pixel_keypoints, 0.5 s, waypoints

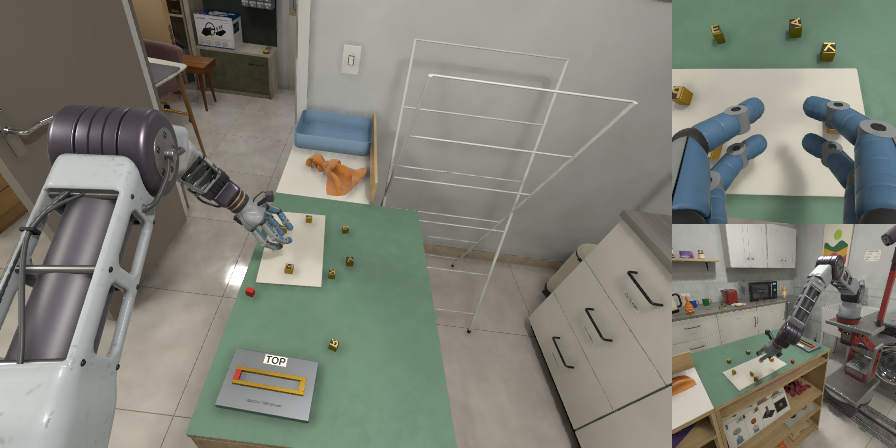R -148 33 899, 63 55 54, 2 69 -73, 32, tips 18 -24 147, 18 24 147, -18 24 147, -18 -24 147. Base. Camera 730, 10 -73 -68

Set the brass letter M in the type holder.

R421497467456526463451550454i500500500m500500500r500500500
